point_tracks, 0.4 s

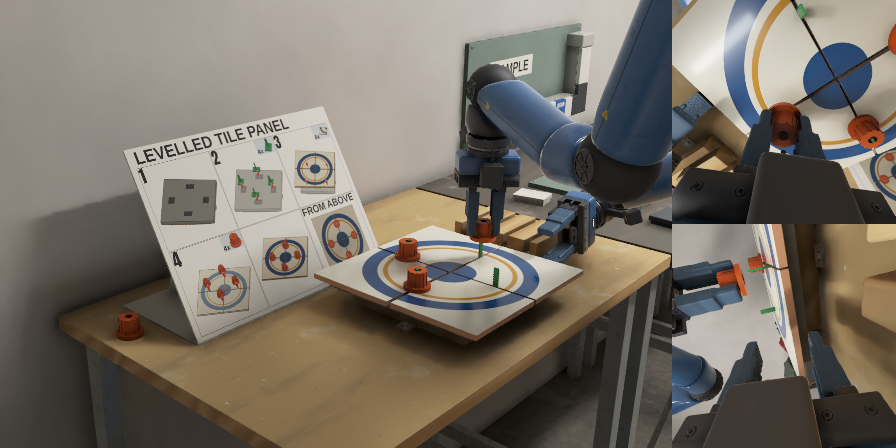R 354 37 1379, -66 42 -62, 13 88 46, 52. L 237 4 1337, 0 94 34, -100 1 -2, 27. Base. Camera 579, 0 -94 -34
0: (581.9, 215.4, 1.454)
1: (547.4, 226.3, 1.362)
2: (547.7, 264.0, 1.396)
10: (487.0, 153.4, 1.296)
11: (467.6, 225.6, 1.336)
12: (496.8, 225.4, 1.337)
base: (0.000, 0.000, 0.000)

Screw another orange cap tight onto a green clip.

0: (581.9, 215.3, 1.453)
1: (547.4, 226.3, 1.362)
2: (547.6, 264.0, 1.395)
10: (487.8, 153.0, 1.299)
11: (476.8, 225.1, 1.339)
12: (489.3, 224.9, 1.340)
